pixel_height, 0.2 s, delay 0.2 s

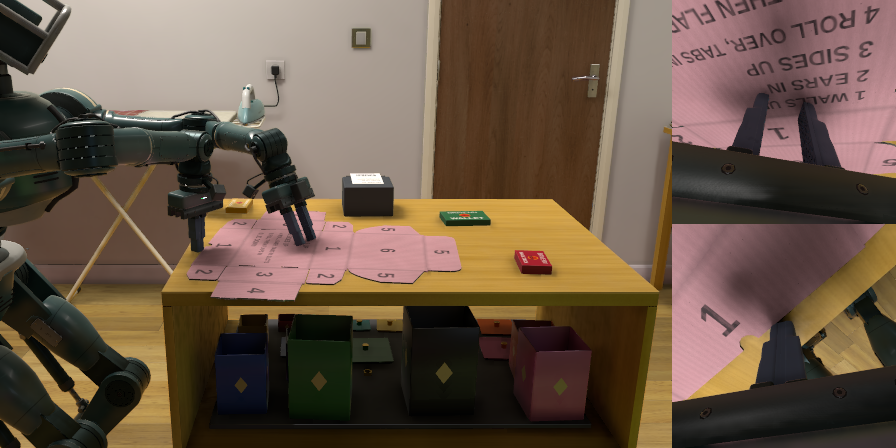R -285 471 1383, -3 100 1, -57 0 -82, 0. L -65 465 1423, 36 91 -23, 55 -1 84, 30. Base. Camera 483, 0 29 96, 100 0 0

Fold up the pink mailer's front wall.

R200239025498500484500 L303243002502500502501 B500500500
